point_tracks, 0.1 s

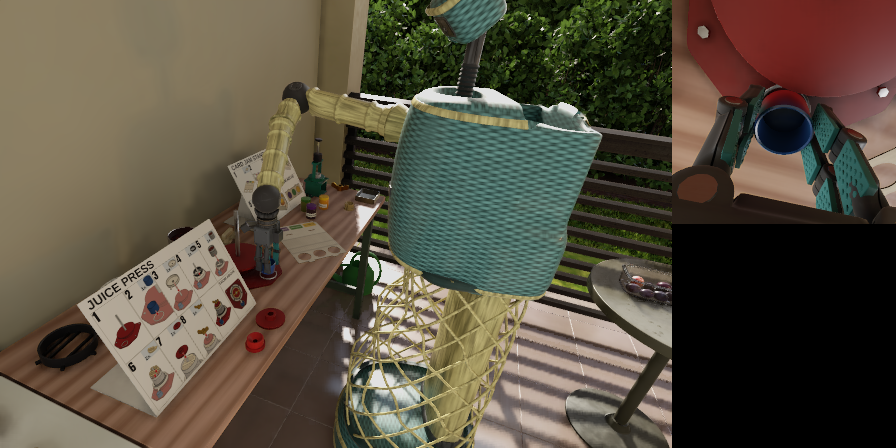R -226 128 1264, -7 88 46, 35 -41 84, 47. Base. Camera 774, 8 -88 -47
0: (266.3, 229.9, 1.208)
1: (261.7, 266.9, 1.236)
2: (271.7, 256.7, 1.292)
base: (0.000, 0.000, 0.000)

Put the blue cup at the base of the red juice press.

0: (266.3, 232.9, 1.214)
1: (262.4, 268.8, 1.246)
2: (271.0, 260.2, 1.294)
